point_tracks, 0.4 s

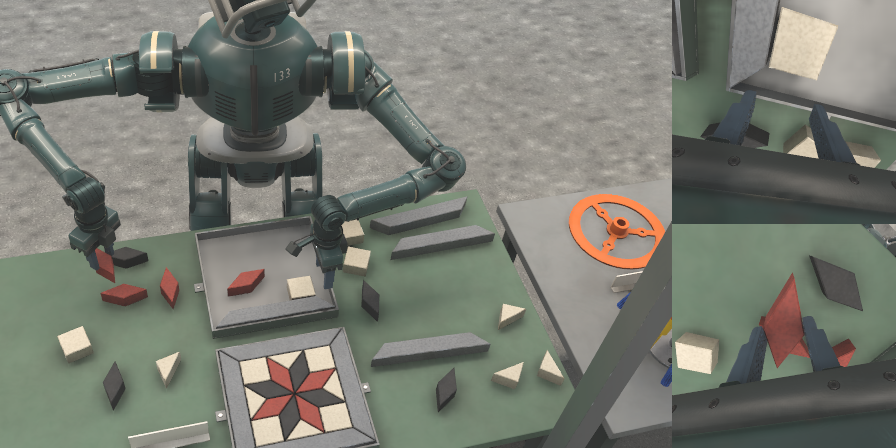R -535 76 1843, -6 65 76, 50 -63 59, 40. L -27 114 1883, -6 66 75, -27 -73 62, 58. Base. Camera 1584, 6 -65 -76
0: (92.0, 222.0, 1.752)
1: (91.9, 264.9, 1.826)
2: (109.5, 247.8, 1.861)
10: (325.8, 238.7, 1.793)
11: (319.1, 259.2, 1.907)
12: (327.9, 284.8, 1.858)
base: (0.000, 0.000, 0.000)

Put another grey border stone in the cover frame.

0: (136.7, 215.9, 1.774)
1: (136.7, 256.8, 1.850)
2: (150.0, 243.3, 1.878)
10: (359.8, 220.0, 1.838)
11: (350.9, 240.7, 1.953)
12: (360.9, 265.4, 1.905)
